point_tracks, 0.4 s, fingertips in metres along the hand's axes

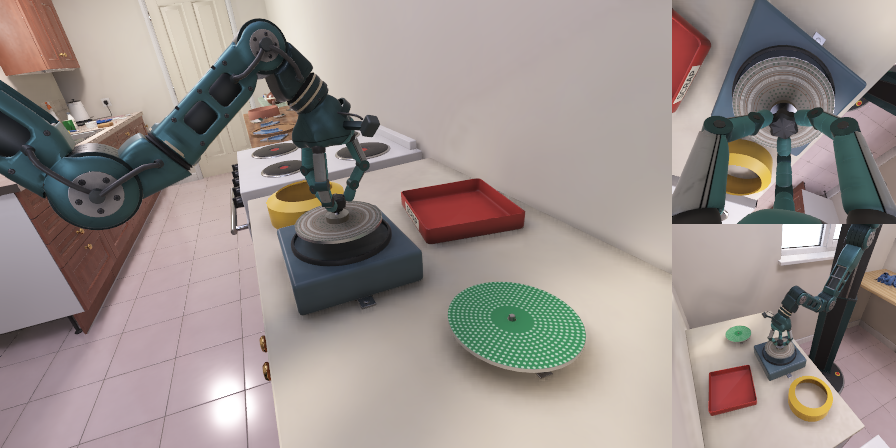R -3 -45 594, 15 88 44, -94 26 -21, 29, tips 0 -24 152, 19 11 152, -20 11 152. Base. Camera 1263, -15 -88 -45
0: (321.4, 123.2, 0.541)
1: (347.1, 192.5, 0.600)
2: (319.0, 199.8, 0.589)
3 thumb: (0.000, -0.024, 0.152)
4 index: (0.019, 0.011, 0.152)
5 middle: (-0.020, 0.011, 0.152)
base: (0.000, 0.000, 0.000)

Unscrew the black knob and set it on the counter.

0: (315.6, 114.5, 0.512)
1: (339.3, 190.0, 0.566)
2: (317.8, 194.0, 0.564)
3 thumb: (0.000, -0.011, 0.146)
4 index: (0.000, 0.000, 0.141)
5 middle: (-0.001, 0.001, 0.142)
